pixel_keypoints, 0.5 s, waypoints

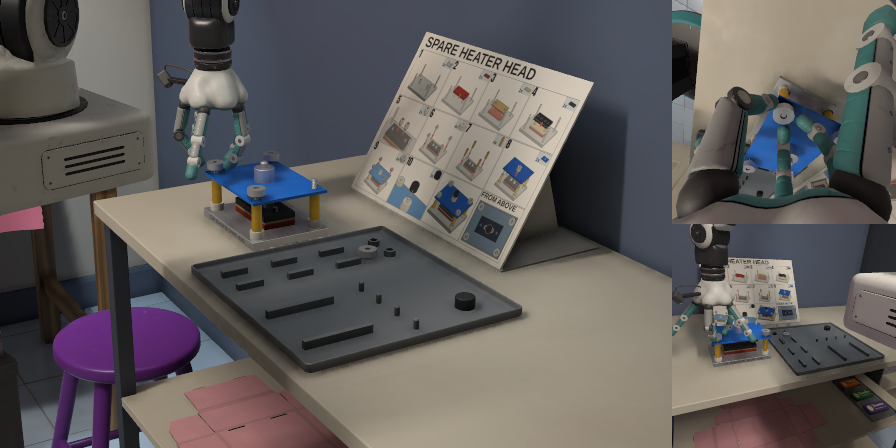R -193 -106 1801, -1 94 35, 100 -2 8, 34, tips 0 -25 147, 106 -35 135, 15 20 147, -15 20 147, -106 -35 135. Base. Camera 645, 1 -93 -36

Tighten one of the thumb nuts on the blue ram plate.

R375253490360365488396361493t500500500i506498494m500500499r501499500l493498494 B500500500
